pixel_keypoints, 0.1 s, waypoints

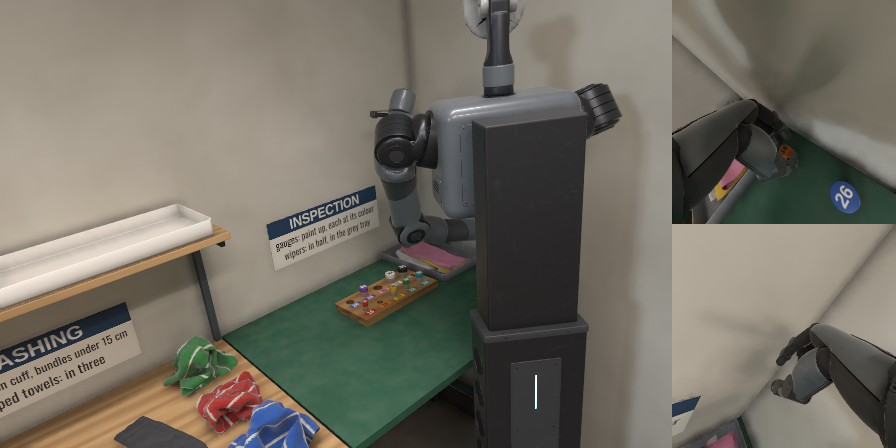R 212 -293 1644, 9 73 68, 13 -68 72, 11, tips 17 27 124, 25 66 125, 6 43 74, -13 40 67. L 536 98 1641, 23 91 36, 21 31 -93, 30, tips 17 -24 123, 26 -70 124, 6 -70 124, -13 -40 67. Base. Camera 770, -13 -93 -34

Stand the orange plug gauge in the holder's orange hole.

R561325500560377498561366502t500500500i500500500m500500500r500500499 L651497502660549499650539504t500501500i500500500m500500500r500500500 B500500500
